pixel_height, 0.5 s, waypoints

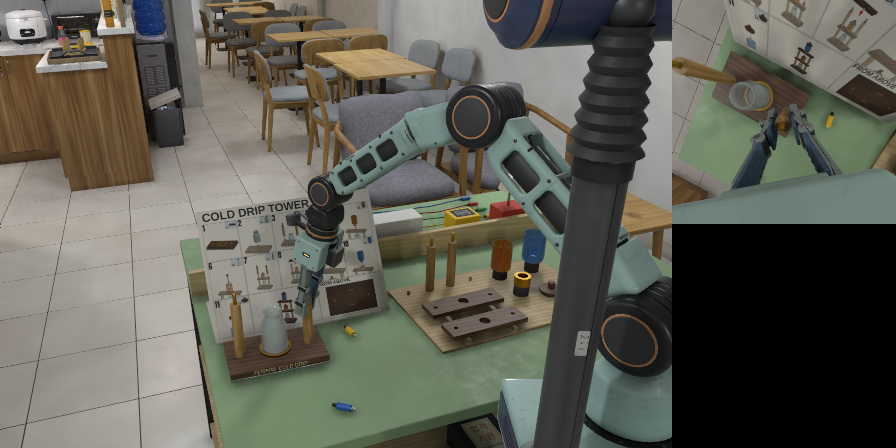R -81 684 1097, -22 97 13, 49 0 87, 21. Base. Camera 805, -1 41 91, 100 2 0

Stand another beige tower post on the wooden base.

R306301123499500499526 B500500500
